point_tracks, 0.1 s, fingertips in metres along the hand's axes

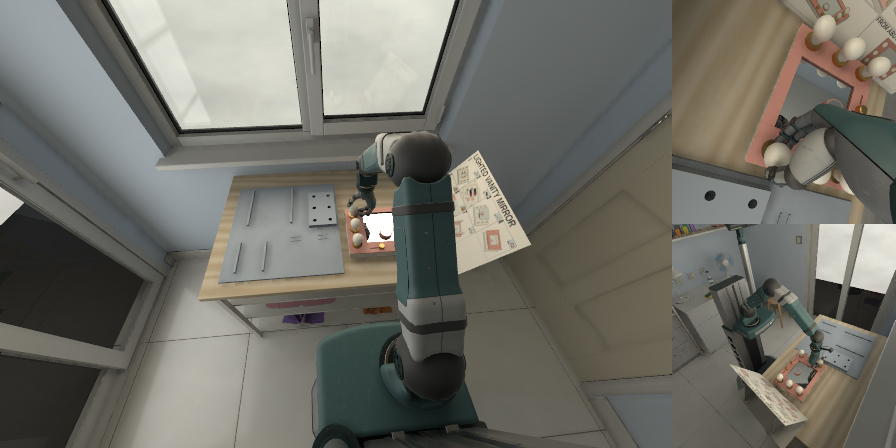R 75 -63 920, -58 37 73, 77 54 34, 33, tips 15 22 124, 24 69 125, 6 71 125. Base. Head -5 52. Camera 1528, 0 -62 -79
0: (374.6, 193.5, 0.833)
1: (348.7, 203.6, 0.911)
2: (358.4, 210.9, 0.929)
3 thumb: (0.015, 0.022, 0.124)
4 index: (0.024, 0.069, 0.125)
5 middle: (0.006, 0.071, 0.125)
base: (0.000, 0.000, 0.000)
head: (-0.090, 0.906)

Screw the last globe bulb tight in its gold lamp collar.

0: (371.3, 199.1, 0.815)
1: (350.7, 203.7, 0.916)
2: (356.2, 211.1, 0.922)
3 thumb: (0.017, 0.041, 0.120)
4 index: (0.023, 0.061, 0.123)
5 middle: (0.006, 0.061, 0.122)
